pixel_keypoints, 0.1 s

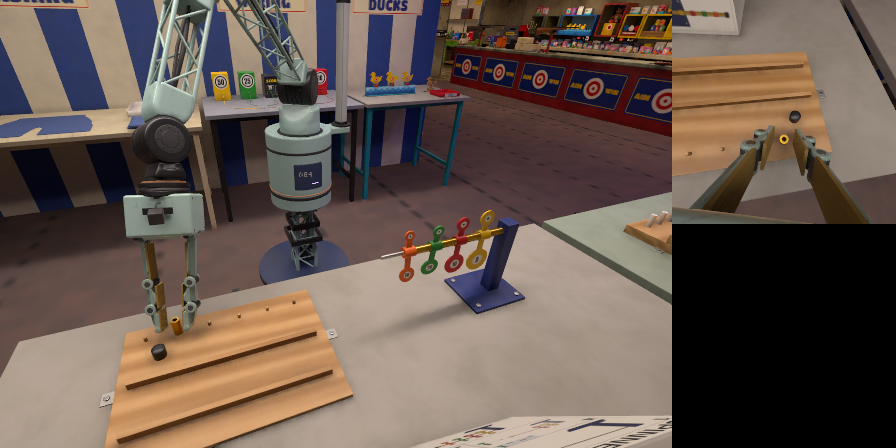R -318 183 668, 4 100 8, -99 4 -9, 38. Camera 547, 1 -86 -52

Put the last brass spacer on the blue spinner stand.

R334547500344636497333637503
